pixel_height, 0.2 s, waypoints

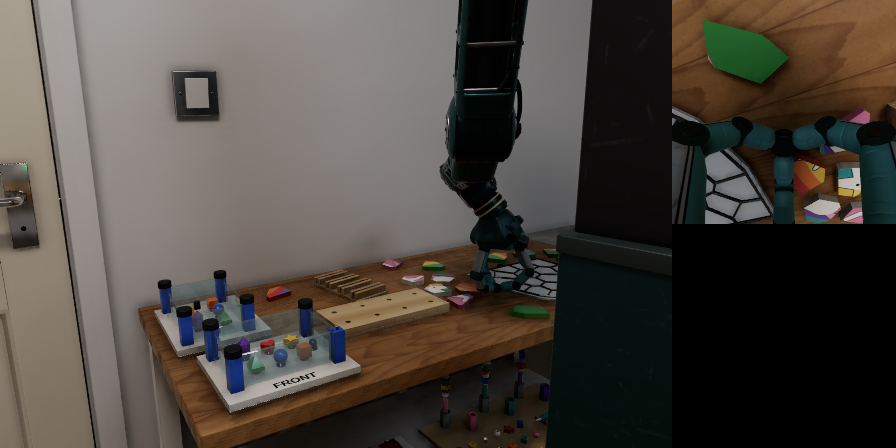R 300 357 963, 0 100 1, -94 0 35, 18, tips 0 -18 135, 15 9 135, -15 9 135. Base. Camera 381, -1 22 98, 100 3 0

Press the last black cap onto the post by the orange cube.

R465291044499464499485t500507495i489494492m511494492 B501500500
